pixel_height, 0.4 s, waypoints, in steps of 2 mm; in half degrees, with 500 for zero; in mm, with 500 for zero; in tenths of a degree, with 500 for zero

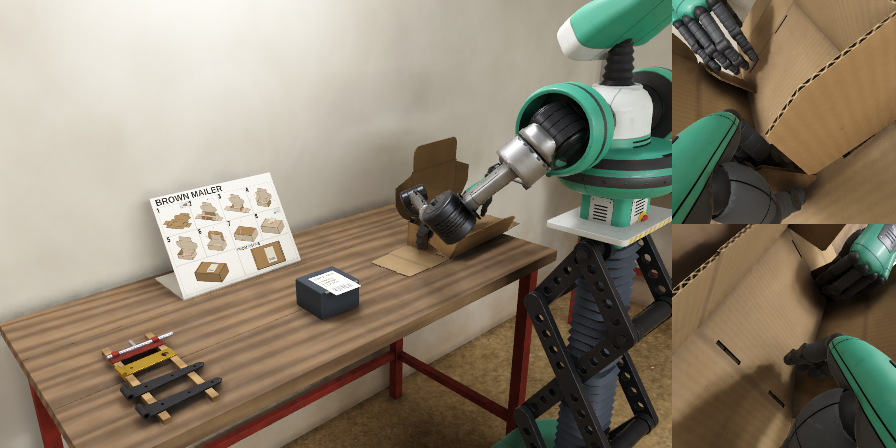R 439 672 1864, -21 93 30, -74 5 -67, 96, tips 15 -13 123, 21 105 124, 4 107 125, -13 107 122, -30 106 101. L 246 690 1699, -22 95 22, -69 1 -72, 0, tips 18 -36 124, 21 -48 125, 5 -50 123, -12 -51 120, -27 -49 109. Base. Camera 1559, -1 34 94, 100 3 0

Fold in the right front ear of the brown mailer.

R496212446485504488500t500500500i500501500m500500500r500501500l501498501 L419249424498500500500t499484495i498508496m500501500r500500500l500501500 B500500500
